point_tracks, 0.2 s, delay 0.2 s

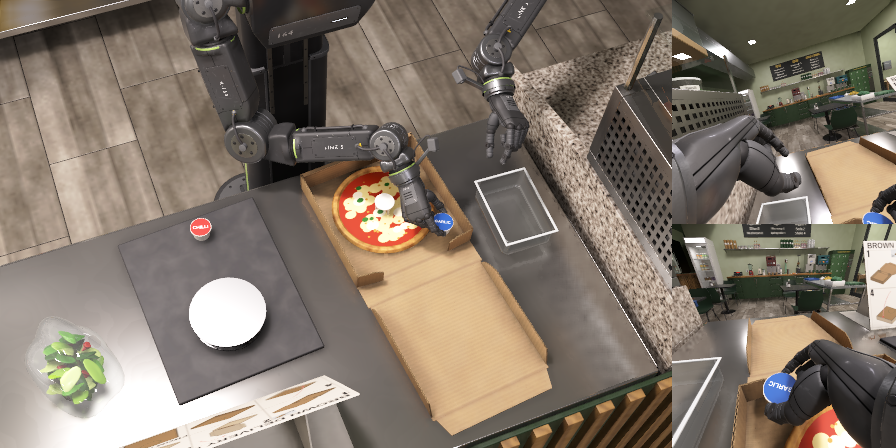R 218 -4 1969, 65 47 60, -11 84 -53, 25, tips 12 14 104, 12 64 105, 5 38 52, -8 35 47, -18 35 43. L 313 -133 1874, -20 93 29, -54 -36 76, 14, tips 13 -21 105, 13 -58 106, 5 -37 62, -8 -34 55, -18 -33 50. Base. Camera 1736, 2 -53 -85
0: (406.2, 192.6, 1.897)
1: (442.2, 212.0, 1.981)
2: (441.1, 230.4, 1.957)
3: (0.012, 0.014, 0.104)
4: (0.012, 0.064, 0.105)
5: (0.005, 0.038, 0.052)
6: (-0.008, 0.035, 0.047)
7: (-0.018, 0.035, 0.043)
10: (511.9, 94.3, 1.839)
11: (490.2, 151.8, 1.887)
12: (501.9, 157.1, 1.861)
13: (0.013, -0.021, 0.105)
14: (0.013, -0.058, 0.106)
15: (0.005, -0.037, 0.062)
16: (-0.008, -0.034, 0.055)
17: (-0.018, -0.033, 0.050)
base: (0.000, 0.000, 0.000)

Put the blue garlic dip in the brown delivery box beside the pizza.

0: (405.8, 195.7, 1.906)
1: (441.6, 217.9, 1.986)
2: (440.8, 229.9, 1.970)
3: (0.014, 0.026, 0.103)
4: (0.014, 0.052, 0.103)
7: (-0.018, 0.034, 0.044)
10: (512.0, 94.3, 1.839)
11: (490.3, 151.9, 1.887)
12: (502.1, 157.2, 1.861)
13: (0.012, -0.020, 0.105)
15: (0.005, -0.037, 0.063)
16: (-0.008, -0.034, 0.056)
